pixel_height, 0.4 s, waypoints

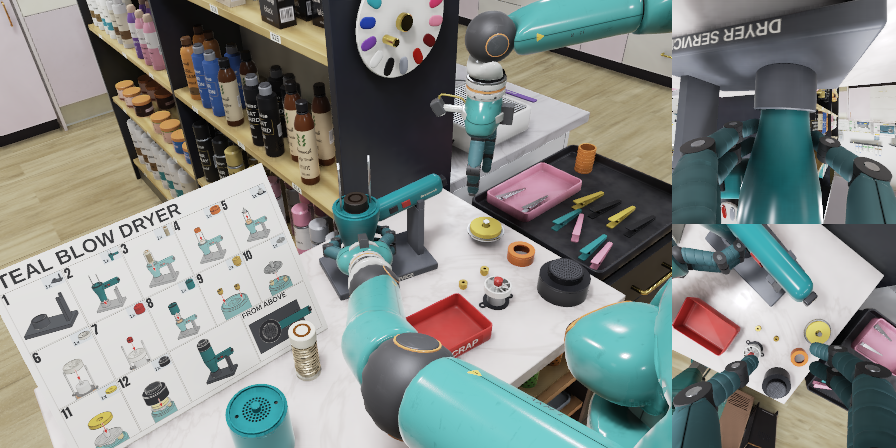R 196 536 823, -1 100 1, 34 0 94, 55, tips 0 -37 145, 12 36 147, -12 36 146. L -11 651 814, -9 34 93, -100 -1 -10, 51, tips 0 34 145, 12 -32 146, -12 -36 147. Base. Camera 735, -5 60 80, 100 8 0

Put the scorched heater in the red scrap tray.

R408139277500451500501t500500500i500500500m500499500 L357237085500500500485t500472491i500520495m500524494 B500500500
